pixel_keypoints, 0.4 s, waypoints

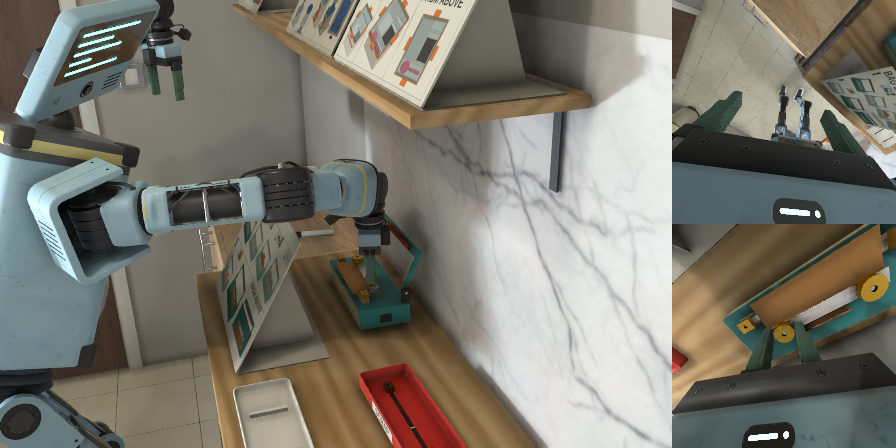R 78 113 1583, 5 92 38, 5 -38 92, 31. L -424 -331 1781, 5 92 38, 67 25 -70, 110. Base. Camera 799, -5 -92 -38

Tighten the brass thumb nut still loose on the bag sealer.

R532467486534554477534531495 B500500500
